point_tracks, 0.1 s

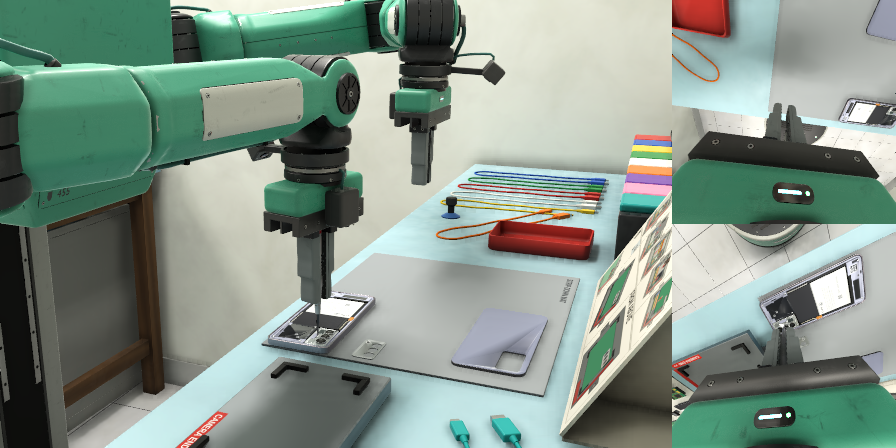R -21 69 794, 0 96 26, 59 -21 78, 8. L 119 -68 1037, 0 96 27, -40 24 -88, 8. Base. Camera 337, 0 -97 -26
0: (314.2, 177.5, 0.763)
1: (306.9, 291.5, 0.783)
2: (323.2, 284.0, 0.805)
10: (423.6, 87.0, 1.006)
11: (417.4, 176.0, 1.025)
12: (423.5, 172.2, 1.050)
base: (0.000, 0.000, 0.000)

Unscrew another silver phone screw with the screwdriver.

0: (313.8, 185.3, 0.763)
1: (313.3, 298.4, 0.785)
2: (315.7, 291.8, 0.804)
10: (424.2, 87.4, 1.005)
11: (417.8, 176.4, 1.024)
12: (424.1, 172.6, 1.050)
